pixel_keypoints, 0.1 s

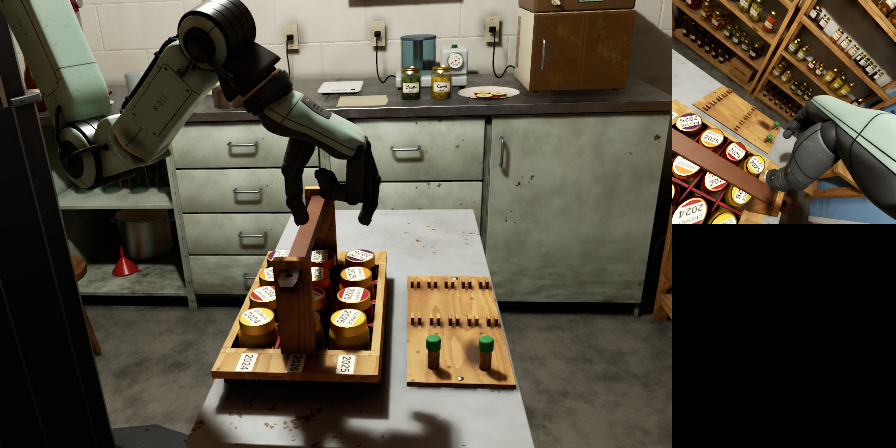R -2 -15 809, 4 92 39, 100 0 -10, 42, tips 19 13 149, 19 96 150, 8 52 90, -13 48 80. Base. Camera 531, -5 -92 -38

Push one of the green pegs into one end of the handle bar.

R515366496500501495537501497t500510500i500489500m500500500r500500500 B500500500
